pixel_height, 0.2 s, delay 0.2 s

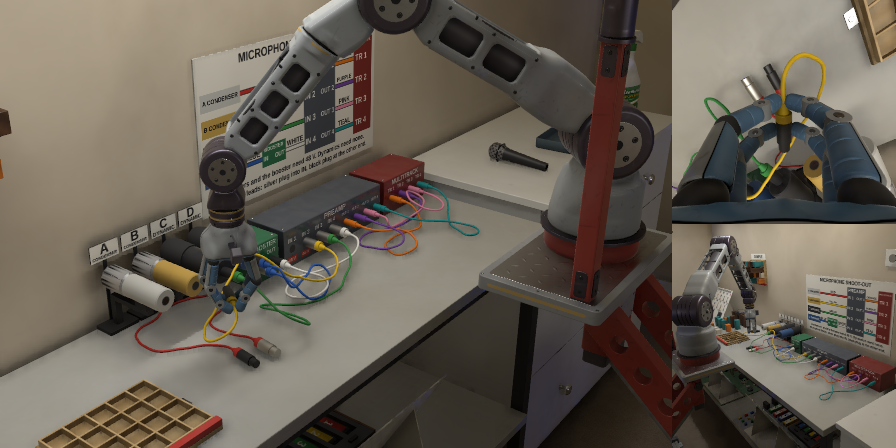R -182 745 1338, 0 100 0, -95 0 -31, 1, tips 19 -9 147, 18 8 146, -18 14 146, -18 -15 146. Base. Camera 866, 0 41 91, 100 0 0

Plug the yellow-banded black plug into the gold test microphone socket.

R223293114500436500499t500522488i500467480m500469483r500530484
